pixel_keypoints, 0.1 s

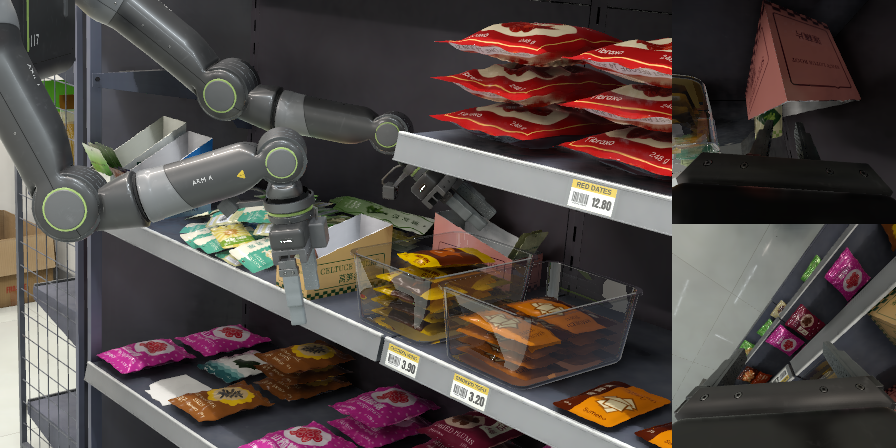R -43 103 1569, 14 94 32, 13 -34 93, 110. L 245 -12 1866, 73 68 -4, 46 -46 76, 30. Camera 1287, 5 -97 -25

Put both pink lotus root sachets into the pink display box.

R455489500 L597379492654446493643466494
